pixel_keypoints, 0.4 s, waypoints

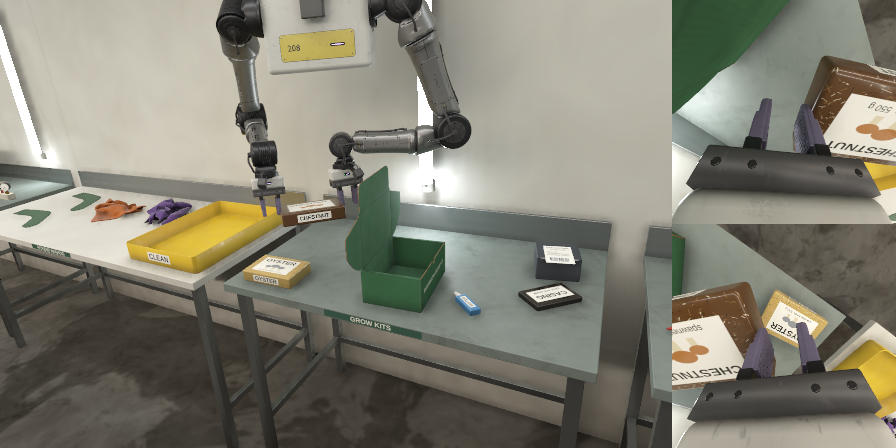R -195 -38 1384, 10 98 18, -98 13 -17, 31. L 39 -74 1425, 13 95 27, -97 18 -16, 31. Base. Camera 710, -9 -93 -36

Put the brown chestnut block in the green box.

R417416442433477441413481444 L496403425491466428511462425 B500500500
